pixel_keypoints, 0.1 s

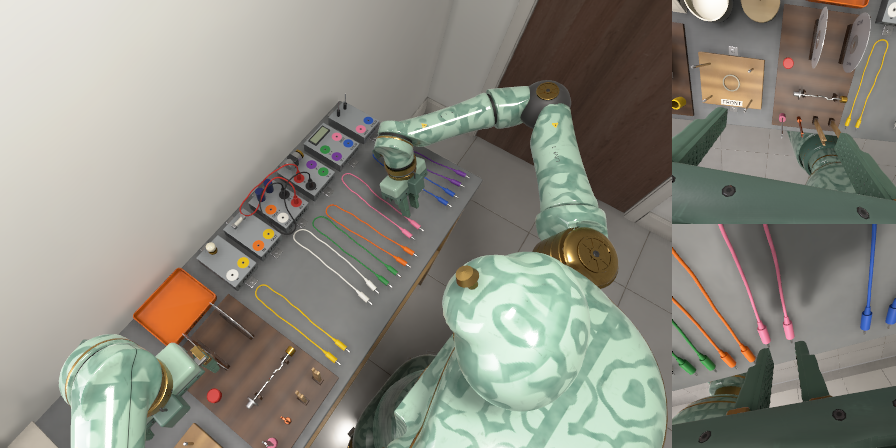R 179 -39 1030, 27 64 72, 66 -66 35, 24. L -225 250 612, -1 45 89, 67 -66 34, 110. Base. Camera 974, 0 -45 -89

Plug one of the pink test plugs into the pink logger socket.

R564424521570489510582473509 L311744500 B500500500
